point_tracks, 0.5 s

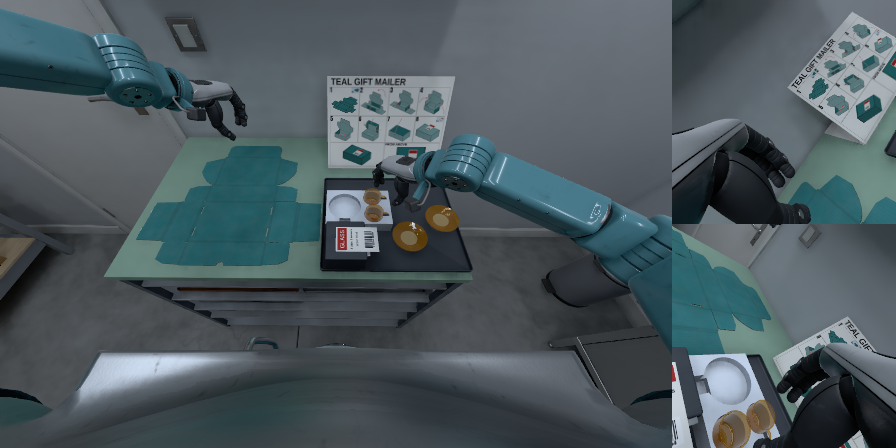R 128 -80 559, -2 45 90, -52 -77 37, 53, tips 15 14 124, 21 82 125, 4 82 125. L -238 -229 534, 7 38 92, -33 88 -34, 30, tips 15 -24 124, 21 -69 126, 4 -69 126. Base. Head 0 56. Camera 606, 0 -56 -83
0: (400.0, 156.8, 0.451)
1: (395.3, 201.7, 0.545)
2: (377.8, 180.7, 0.572)
3: (0.015, 0.014, 0.124)
4: (0.021, 0.082, 0.125)
5: (0.004, 0.082, 0.125)
10: (204.4, 77.4, 0.423)
11: (229.9, 134.7, 0.525)
12: (240.1, 119.2, 0.542)
13: (0.015, -0.024, 0.124)
14: (0.021, -0.069, 0.126)
15: (0.004, -0.069, 0.126)
base: (0.000, 0.000, 0.000)
head: (0.001, 0.980)

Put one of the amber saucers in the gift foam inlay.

0: (404.8, 183.5, 0.449)
1: (394.6, 219.5, 0.552)
2: (387.1, 194.9, 0.574)
3: (0.015, 0.016, 0.124)
4: (0.021, 0.080, 0.125)
5: (0.004, 0.079, 0.126)
10: (204.4, 77.2, 0.423)
11: (229.9, 134.5, 0.525)
12: (240.1, 119.0, 0.542)
13: (0.015, -0.025, 0.125)
head: (0.004, 0.978)
